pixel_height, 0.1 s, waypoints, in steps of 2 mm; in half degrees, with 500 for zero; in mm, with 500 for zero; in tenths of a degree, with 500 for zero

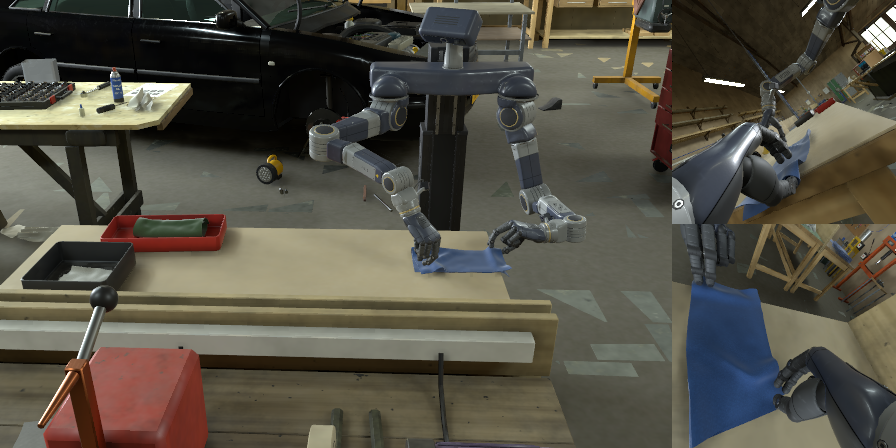R 240 886 1650, -8 99 7, 73 11 -68, 6, tips 15 36 124, 24 58 125, 6 57 125, -10 40 66, -21 39 60. L 470 904 1748, -74 67 -9, 66 75 9, 26, tips 15 -26 124, 23 -67 126, 7 -68 125, -10 -40 66, -21 -39 60. Base. Camera 1744, 0 43 90, 100 1 0

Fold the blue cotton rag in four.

R423257429500500500499t500500500i500500500m500500500r500500500l500500500 L496247419500501501491t500495500i500506500m500505500r500500499l500500499 B500500500
